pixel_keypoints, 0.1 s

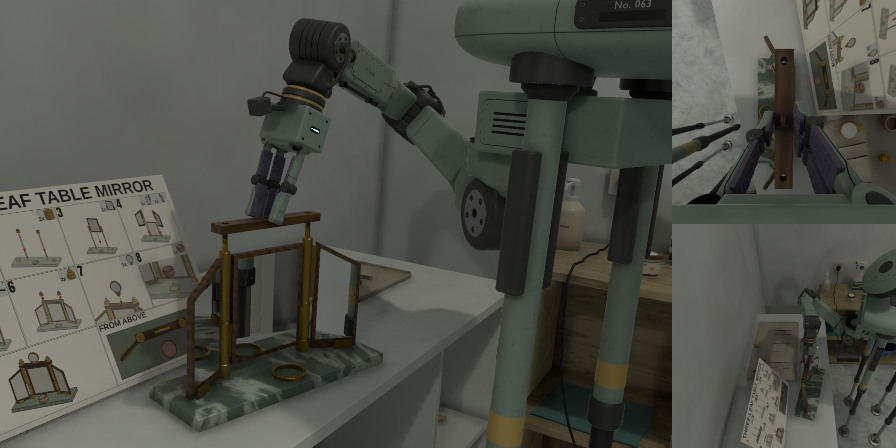R -93 -22 948, -29 96 -5, -71 -18 69, 23. Base. Camera 428, 5 -98 -21

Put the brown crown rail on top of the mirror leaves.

R458363502440485506426479498
